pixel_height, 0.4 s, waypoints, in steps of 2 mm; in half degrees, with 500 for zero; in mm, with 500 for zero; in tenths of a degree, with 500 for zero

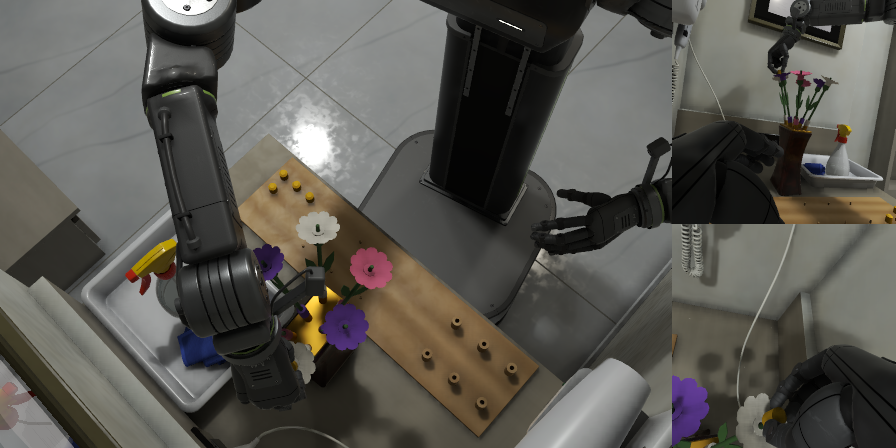R -105 806 161, 2 94 35, 19 34 -92, 8, tips 14 32 103, 19 53 104, 4 52 102, -8 34 56, -18 33 50. L 255 987 419, -82 47 33, 53 40 75, 81, tips 13 11 103, 17 -89 104, 3 -90 106, -11 -90 102, -24 -88 86. Base. Camera 1912, -6 92 38, 100 6 0

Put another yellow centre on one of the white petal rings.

R288363552499500499492t500508497i499496499m500496498r500500500l500500499 L550211463t500501500i500500500m500500500l500500500 B501500500
